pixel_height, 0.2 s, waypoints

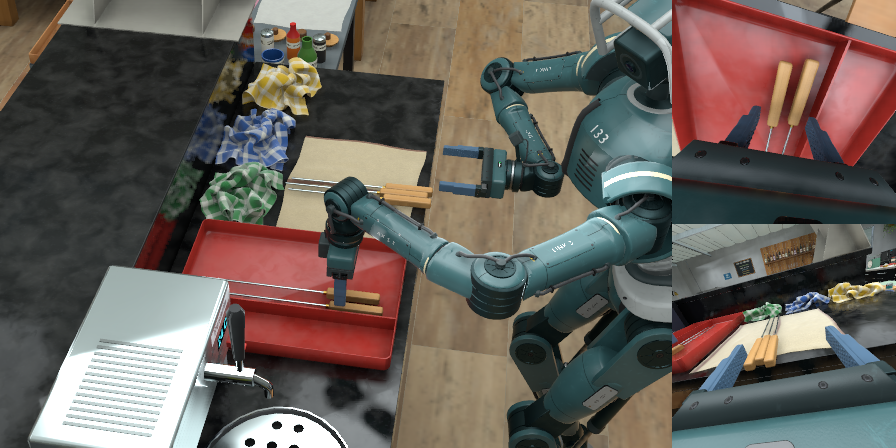R 246 1307 1622, -99 -1 15, 15 0 99, 110. L 27 1308 1279, -1 100 0, -16 0 -99, 63. Base. Camera 1359, 1 67 74, 100 -1 0

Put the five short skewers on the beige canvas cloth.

R446167052 L342287046 B500500500
